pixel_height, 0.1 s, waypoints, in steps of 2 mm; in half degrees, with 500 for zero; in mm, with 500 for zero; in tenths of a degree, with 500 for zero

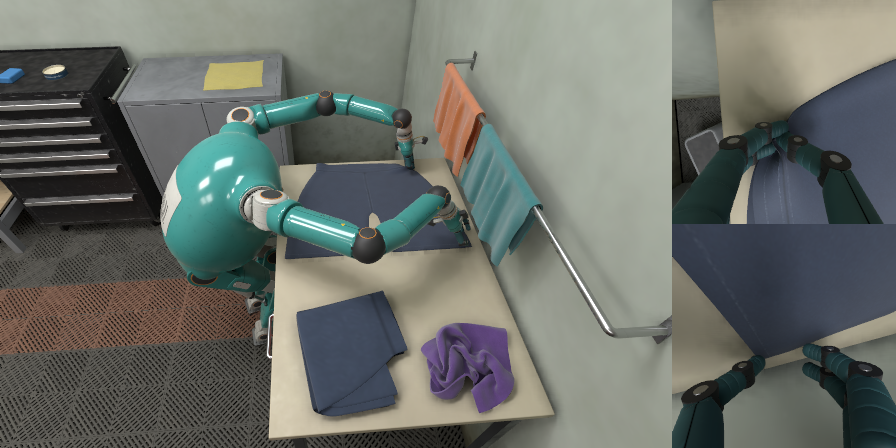R 434 973 835, 57 82 7, 10 -15 98, 40, tips 0 -29 145, 12 28 147, -12 28 147. L 298 984 1210, 26 96 1, -5 3 -100, 0, tips 0 0 144, 12 -3 147, -12 -16 144. Base. Camera 1802, 0 74 67, 100 0 0

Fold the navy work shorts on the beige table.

R464235412499500500499t500500500i500500500m500500500 L409167408500500500500t500482488i500519490m500510496 B500500500
